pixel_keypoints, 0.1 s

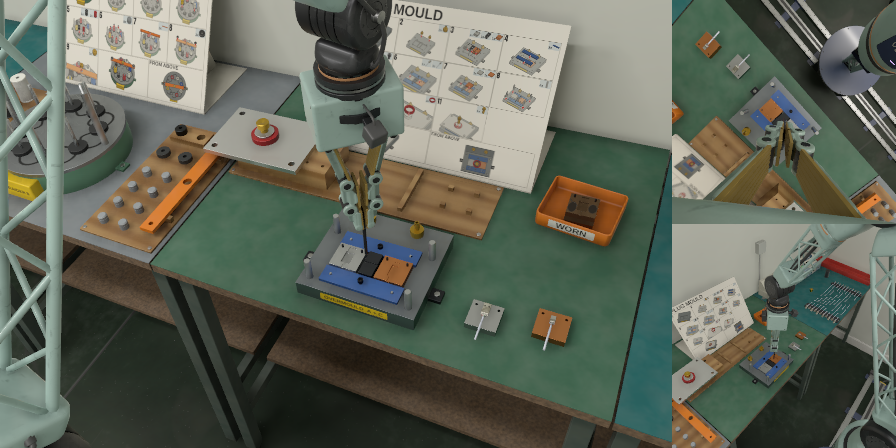R 39 -18 1020, 9 69 72, -97 23 -10, 3. Base. Camera 1672, -9 -69 -72

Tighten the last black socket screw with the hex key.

R516392493527479496517488492 B500500500
